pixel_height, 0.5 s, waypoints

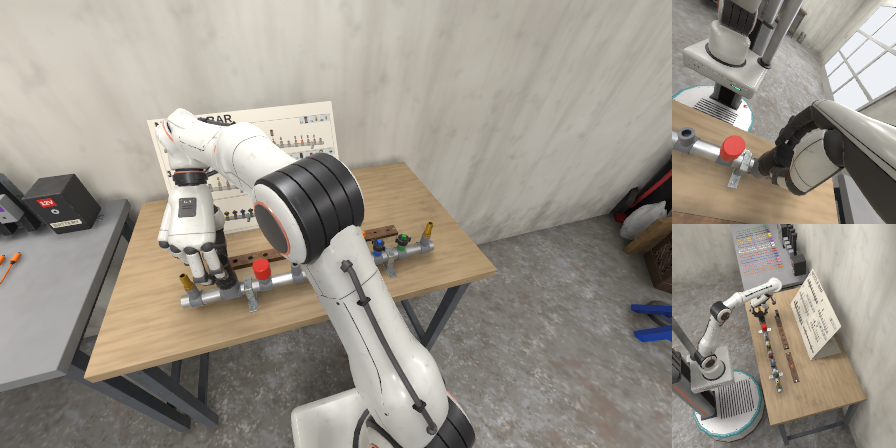R -272 521 401, 1 100 0, 10 -1 -99, 38, tips 20 35 176, 34 94 178, 8 95 178, -14 61 79, -31 60 72. Base. Camera 680, 0 70 72, 100 0 0

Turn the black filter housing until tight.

R220262159500498500504t500497500i500502500m500503500r500500500l501500500 B500500500
